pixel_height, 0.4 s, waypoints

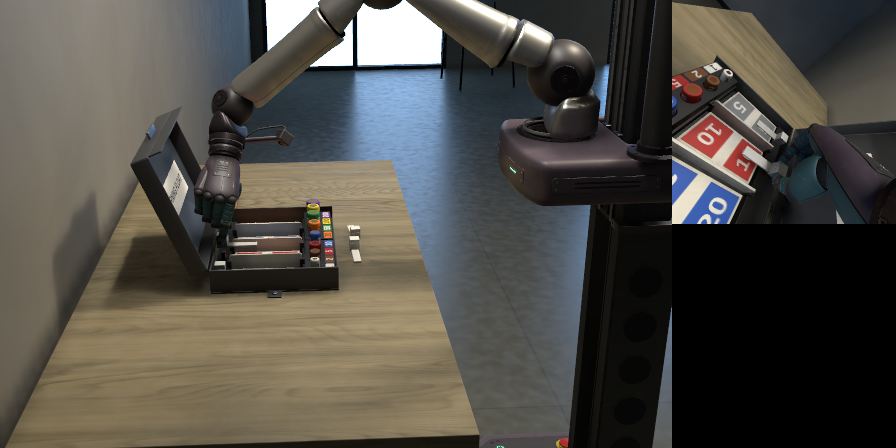R -212 607 1478, -16 99 -1, 2 -1 -100, 5, tips 15 32 124, 16 60 125, 7 45 63, -10 42 56, -22 42 51. Base. Camera 671, -1 37 93, 100 1 0

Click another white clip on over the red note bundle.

R222235061500499500495t502516494i502485495m500500500r500500500l501499501 B500501500
